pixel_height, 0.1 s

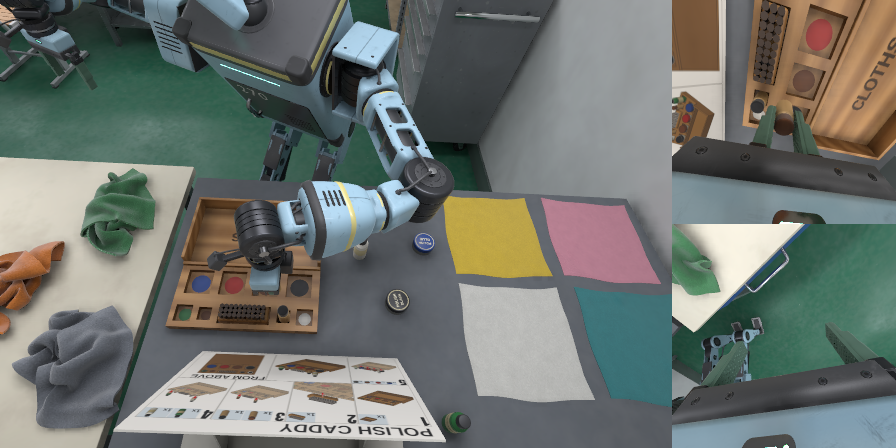R -671 566 814, 0 100 0, -89 0 45, 110. L -100 659 279, 0 100 0, 1 0 100, 24. Base. Camera 770, 4 84 54, 100 -4 0

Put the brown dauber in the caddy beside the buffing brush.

R074076204500500500500 L250286112500501501496
